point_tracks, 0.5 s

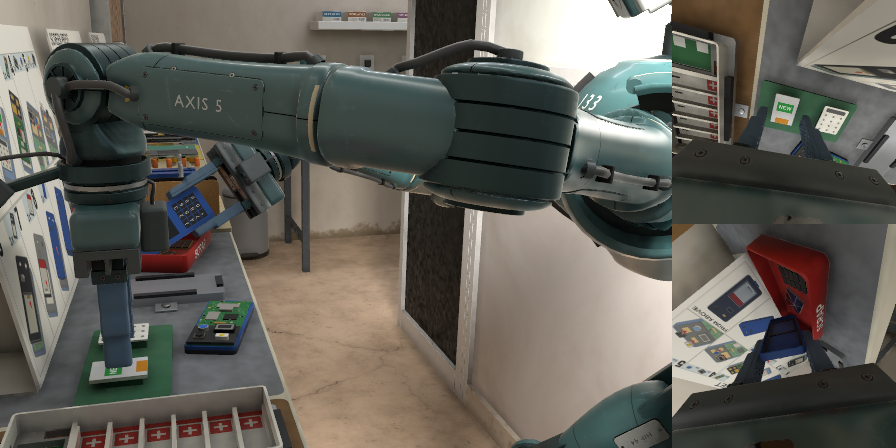R -195 -18 896, -72 52 -46, 55 83 10, 49. L -182 95 567, 0 97 26, -25 -25 93, 46. Base. Camera 286, 1 -96 -26
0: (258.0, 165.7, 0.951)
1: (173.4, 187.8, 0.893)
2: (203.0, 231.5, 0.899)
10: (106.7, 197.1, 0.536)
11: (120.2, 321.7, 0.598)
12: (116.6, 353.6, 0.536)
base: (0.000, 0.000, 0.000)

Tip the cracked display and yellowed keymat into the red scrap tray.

0: (264.7, 163.5, 0.944)
1: (184.6, 188.7, 0.879)
2: (199.6, 223.5, 0.911)
10: (106.7, 197.1, 0.536)
11: (120.2, 321.6, 0.598)
12: (116.6, 353.5, 0.536)
